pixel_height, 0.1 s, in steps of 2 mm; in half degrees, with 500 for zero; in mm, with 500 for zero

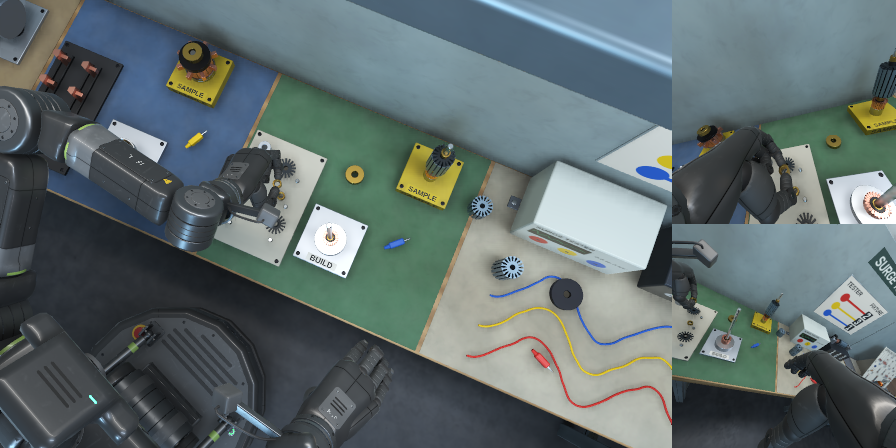R 1 776 -95, 0 100 0, 71 0 71, 96, tips 15 -12 123, 21 106 124, 4 106 125, -13 107 122, -28 104 102. L -101 911 215, 34 94 -5, -16 0 -99, 4, tips 18 -33 106, 18 -59 108, 6 -44 67, -10 -41 60, -21 -41 54. Camera 1800, 0 99 16, 100 0 0

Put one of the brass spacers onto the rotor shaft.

R336378512 L292195461500520500497t500499500i500503499m500500500r500500500l500500500
